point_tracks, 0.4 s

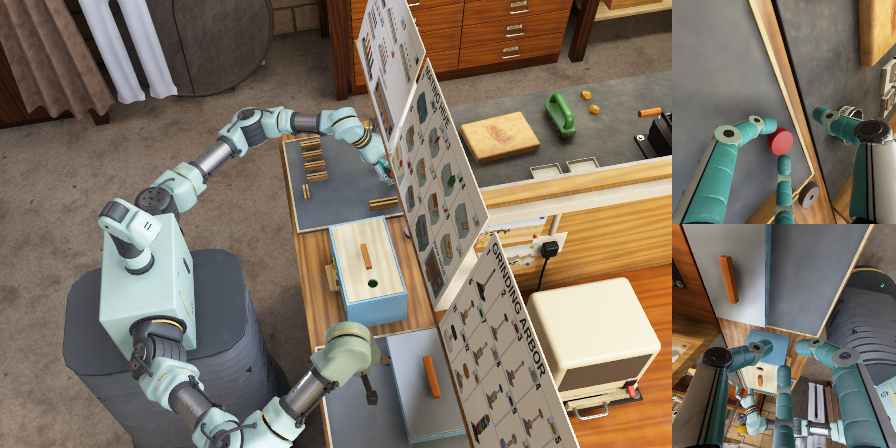R 53 281 1410, 14 27 95, -98 -12 17, 30, tips 0 -23 146, 20 12 146, -20 12 147. L 174 -165 1976, 64 46 62, 73 -62 -29, 57, tips 0 45 146, 15 -9 146, -40 -23 147. Base. Camera 1527, -7 -60 -80
0: (354.2, 352.3, 1.296)
1: (372.4, 359.0, 1.406)
2: (348.7, 355.2, 1.415)
3: (0.000, -0.023, 0.146)
4: (0.020, 0.012, 0.146)
5: (-0.020, 0.012, 0.147)
10: (369.3, 145.0, 1.901)
11: (404.1, 158.1, 1.965)
12: (384.4, 175.0, 1.987)
13: (0.000, 0.045, 0.146)
14: (0.015, -0.009, 0.146)
15: (-0.040, -0.023, 0.147)
base: (0.000, 0.000, 0.000)

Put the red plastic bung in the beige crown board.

0: (354.2, 352.4, 1.295)
1: (372.3, 359.1, 1.405)
2: (348.6, 355.3, 1.414)
3: (0.000, -0.022, 0.146)
5: (-0.020, 0.012, 0.146)
10: (370.6, 146.1, 1.905)
11: (405.3, 159.1, 1.968)
12: (385.7, 176.0, 1.990)
14: (0.016, -0.009, 0.146)
15: (-0.041, -0.023, 0.147)
